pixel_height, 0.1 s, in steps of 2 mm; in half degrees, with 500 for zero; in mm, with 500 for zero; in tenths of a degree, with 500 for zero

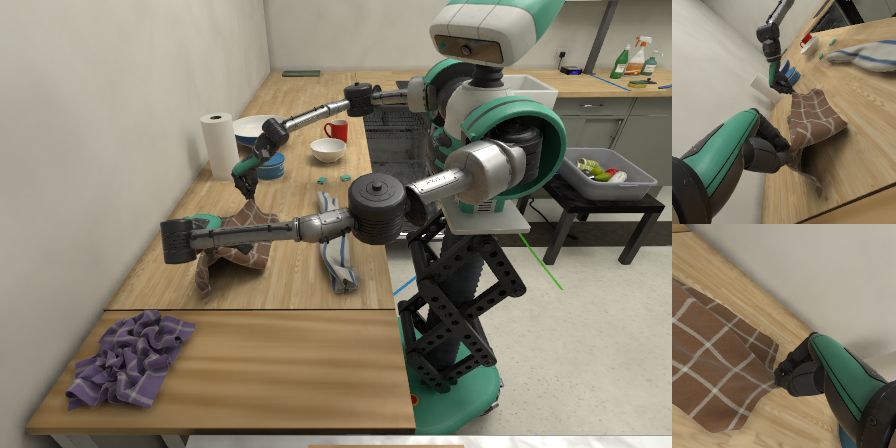R -278 556 962, 1 100 1, -100 1 1, 0, tips 14 39 125, 21 49 125, 3 49 126, -12 47 122, -28 49 109. L -280 501 623, -19 93 32, -1 33 -94, 0, tips 12 -38 125, 18 -51 126, 5 -48 126, -12 -47 122, -28 -49 109. Base. Camera 1557, -1 57 82, 100 1 0

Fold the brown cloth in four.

R248186514500500500500t504523491i499489496m501494497r500500500l500501500 L212245536507501498500t505476490i502515494m500506497r500500500l500500500 B500500500
